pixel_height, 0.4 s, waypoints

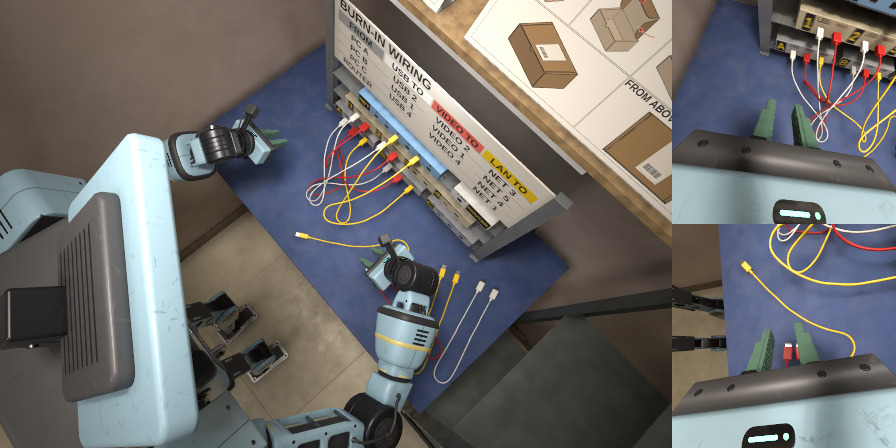R 93 1056 219, -41 82 40, 71 1 71, 30. L -149 980 524, 54 70 47, 65 0 -76, 24. Base. Camera 1166, 0 96 28, 100 0 0

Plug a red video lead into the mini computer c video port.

R385265121504515503500 L277137186500500500500 B500500500
